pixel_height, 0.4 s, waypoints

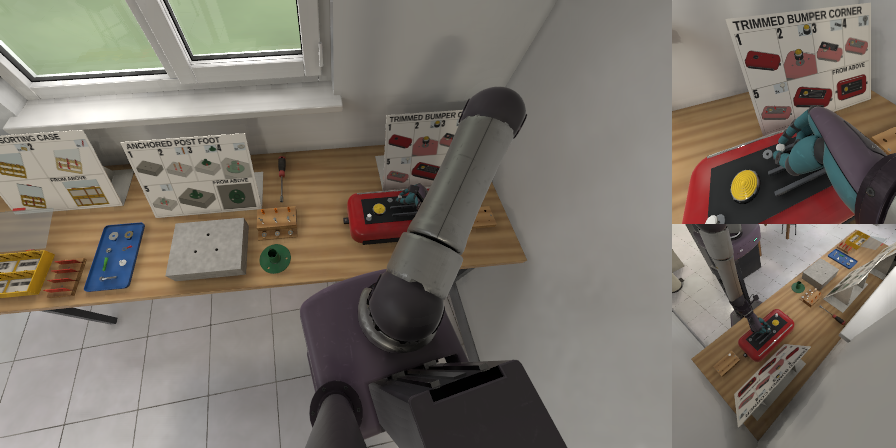R 237 834 551, -53 78 34, 54 0 84, 3, tips 15 34 124, 16 60 125, 7 44 69, -10 41 61, -22 40 55. Base. Camera 956, 0 88 47, 100 0 0

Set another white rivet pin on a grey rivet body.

R394195113500500500497t501505499i500495499m500500501r500500501l500500500
